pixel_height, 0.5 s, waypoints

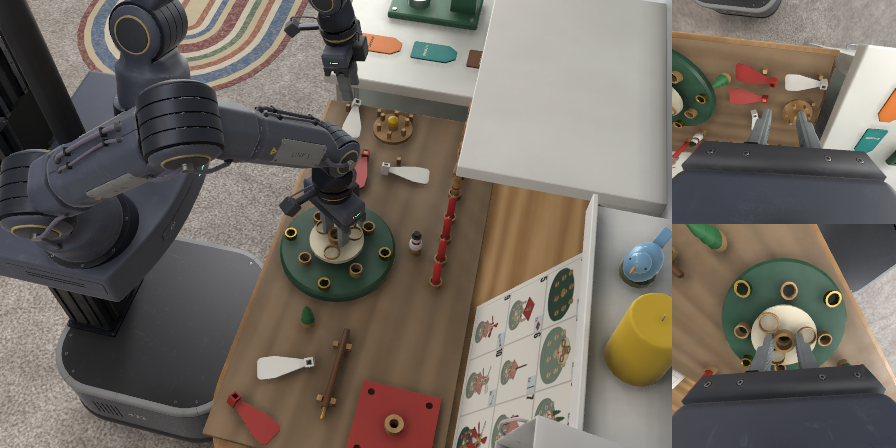R -28 1033 733, 0 100 0, -65 0 76, 31. L 3 950 1023, 14 99 -3, 25 0 97, 36. Base. Camera 1106, -2 81 59, 100 3 0

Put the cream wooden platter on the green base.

R335236060500500500494 L350086155 B500500500
